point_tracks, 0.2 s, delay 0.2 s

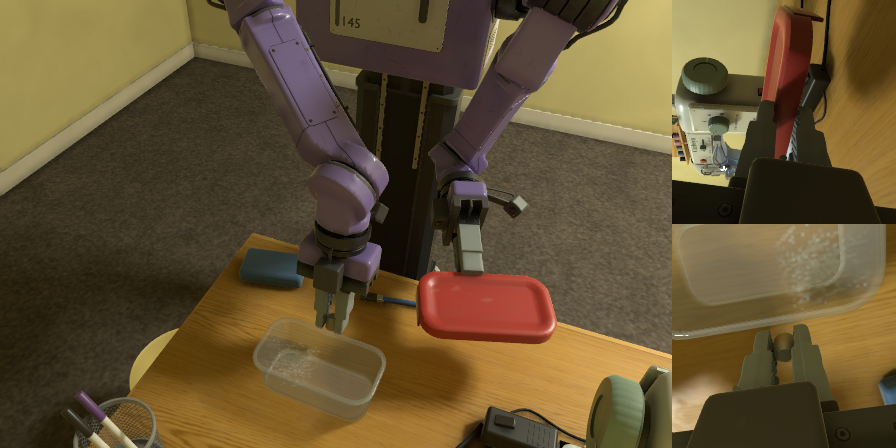R -5 128 762, -9 85 52, -92 -27 28, 16. L 181 64 760, -5 79 -61, -1 61 80, 17. Camera 652, 2 -76 -65
0: (339.8, 244.2, 0.700)
1: (343.7, 321.9, 0.757)
2: (319.1, 313.4, 0.767)
10: (461.3, 201.6, 0.832)
11: (466.0, 277.3, 0.774)
12: (471.5, 262.7, 0.745)

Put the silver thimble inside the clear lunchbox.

0: (309.1, 237.6, 0.631)
1: (310.1, 321.4, 0.691)
2: (295.1, 316.2, 0.696)
10: (461.3, 201.5, 0.833)
11: (466.2, 276.5, 0.773)
12: (471.1, 263.3, 0.747)
